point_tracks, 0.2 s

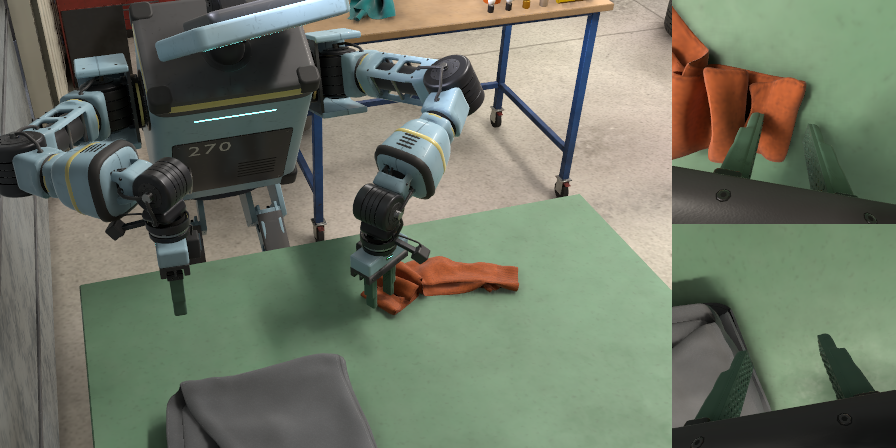R -262 119 1415, 2 86 51, -24 -49 84, 61. L 84 134 1622, 4 79 62, -68 47 -56, 38. Base. Camera 1091, 0 -81 -59
0: (168.6, 233.2, 1.354)
1: (179.5, 308.7, 1.381)
2: (175.5, 281.3, 1.449)
10: (378.4, 244.9, 1.548)
11: (369.2, 301.4, 1.606)
12: (388.9, 285.6, 1.638)
base: (0.000, 0.000, 0.000)

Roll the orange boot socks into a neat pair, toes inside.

0: (168.7, 233.1, 1.354)
1: (179.6, 308.6, 1.381)
2: (175.5, 281.1, 1.449)
10: (378.3, 248.8, 1.554)
11: (369.1, 304.9, 1.611)
12: (388.7, 289.2, 1.644)
